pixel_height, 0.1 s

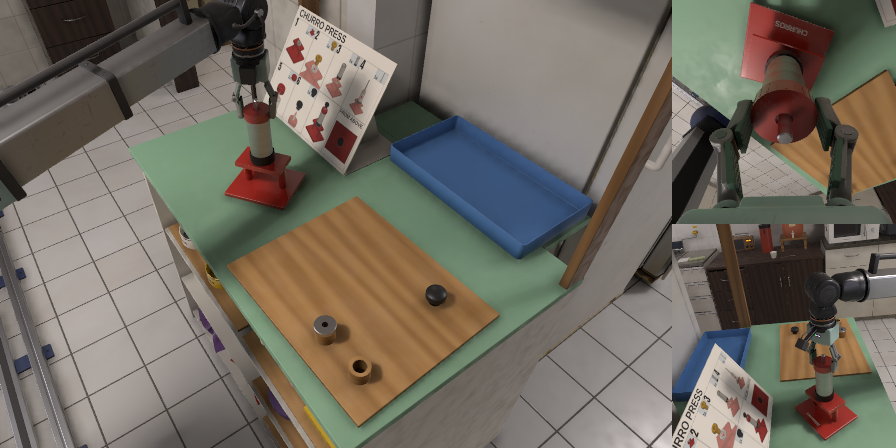R -174 614 968, 0 100 1, 100 0 -2, 58. Base. Camera 833, 0 71 71, 100 0 0

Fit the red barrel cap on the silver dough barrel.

R255111217500549500486 B500500500
